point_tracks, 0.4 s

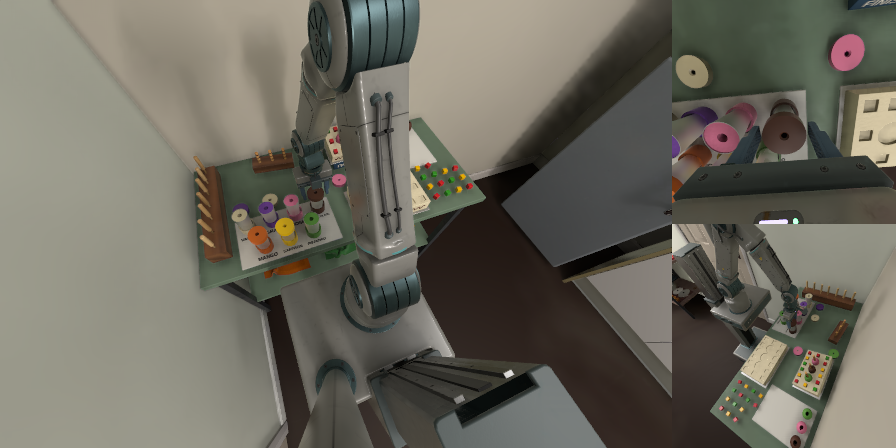R -70 -106 776, 1 49 87, 94 -29 15, 67. Base. Camera 733, 0 -48 -88
0: (311.0, 167.5, 0.671)
1: (302.1, 195.5, 0.769)
2: (326.6, 188.6, 0.782)
base: (0.000, 0.000, 0.000)

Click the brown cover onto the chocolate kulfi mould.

0: (310.3, 162.5, 0.652)
1: (301.3, 191.8, 0.750)
2: (326.4, 184.9, 0.764)
